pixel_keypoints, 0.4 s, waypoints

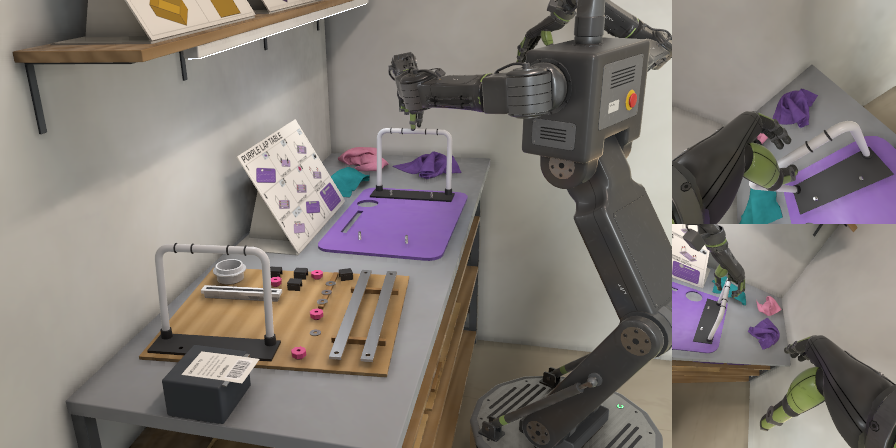R 600 -483 2074, 5 93 36, -70 -23 68, 96, tips 15 -12 123, 21 106 124, 4 106 125, -13 107 122, -28 104 102. L 245 -309 2158, 2 94 35, -28 34 -90, 33, tips 15 -23 124, 24 -71 125, 6 -70 125, -10 -41 65, -22 -40 58. Base. Camera 742, -5 -93 -36

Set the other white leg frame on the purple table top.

R701196500716260500682256500 L571278476570339475571334477t500500500i500500500m500500500r500501501l500500501 B500500500
